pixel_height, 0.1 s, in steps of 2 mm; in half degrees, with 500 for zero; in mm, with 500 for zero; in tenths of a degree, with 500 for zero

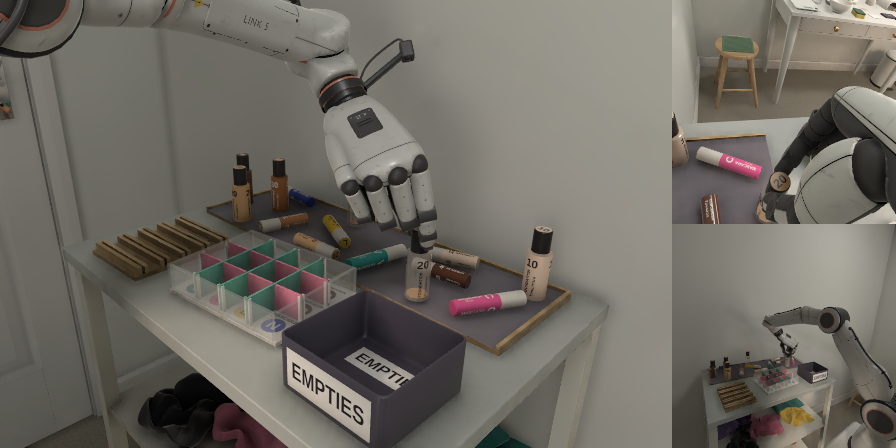R 115 287 673, 35 93 9, 22 1 -97, 8, tips 21 45 176, 22 86 177, 10 64 89, -15 61 80, -31 59 72. Base. Camera 1200, 0 38 92, 100 -1 0

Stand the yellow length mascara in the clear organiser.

R418234454500500500492t501512497i502489497m500500500r500500500l501500500 B500500500
